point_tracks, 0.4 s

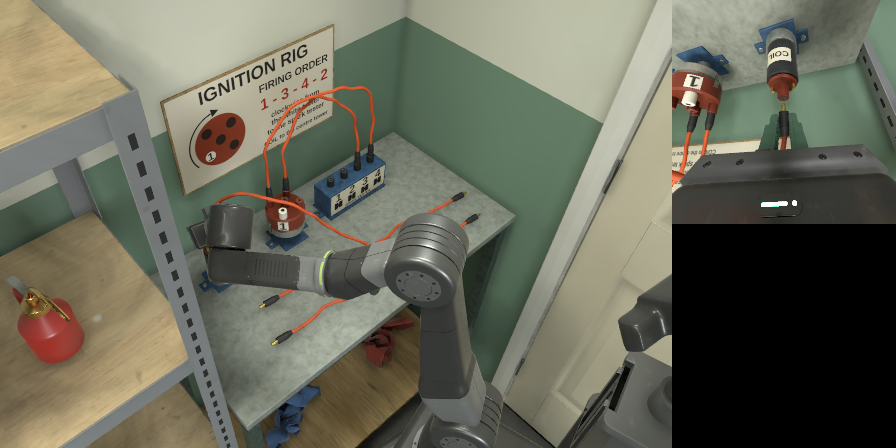R -254 10 1230, -33 3 94, -87 38 -32, 14. Camera 1099, 1 -67 -74
0: (220.3, 226.1, 1.117)
1: (218.9, 224.5, 1.236)
2: (203.7, 230.8, 1.225)

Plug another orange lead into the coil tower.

0: (220.2, 226.0, 1.117)
1: (215.8, 225.7, 1.233)
2: (206.7, 229.4, 1.227)
